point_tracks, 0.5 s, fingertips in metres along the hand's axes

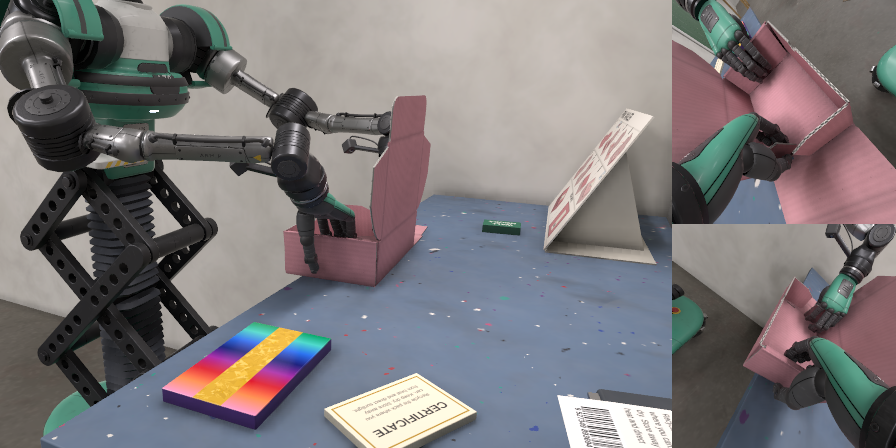R -28 63 866, 0 97 26, 44 -23 87, 38, tips 16 33 123, 21 83 126, 4 88 125, -13 105 122, -27 89 109. L 105 24 1063, 16 92 36, 34 -39 86, 13, tips 14 -42 122, 22 -58 124, 5 -83 122, -13 -89 121, -28 -74 109. Base. Camera 1089, 1 -97 -25
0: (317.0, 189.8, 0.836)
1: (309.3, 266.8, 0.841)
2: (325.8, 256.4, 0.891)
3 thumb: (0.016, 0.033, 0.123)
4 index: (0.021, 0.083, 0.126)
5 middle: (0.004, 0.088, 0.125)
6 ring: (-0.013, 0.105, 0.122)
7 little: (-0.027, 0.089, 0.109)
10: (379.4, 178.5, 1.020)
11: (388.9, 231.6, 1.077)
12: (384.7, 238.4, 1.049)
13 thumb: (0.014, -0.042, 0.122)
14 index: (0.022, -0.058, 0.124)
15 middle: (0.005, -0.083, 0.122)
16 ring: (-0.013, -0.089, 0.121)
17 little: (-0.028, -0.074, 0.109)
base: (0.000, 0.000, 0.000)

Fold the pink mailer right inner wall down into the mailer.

0: (314.9, 191.9, 0.825)
1: (310.4, 268.7, 0.840)
2: (325.8, 256.8, 0.886)
3 thumb: (0.016, 0.036, 0.122)
4 index: (0.021, 0.080, 0.126)
5 middle: (0.004, 0.087, 0.125)
7 little: (-0.027, 0.090, 0.109)
10: (380.3, 186.3, 1.026)
11: (388.6, 239.2, 1.081)
12: (386.1, 243.7, 1.064)
13 thumb: (0.015, -0.052, 0.118)
14 index: (0.021, -0.053, 0.123)
15 middle: (0.004, -0.089, 0.126)
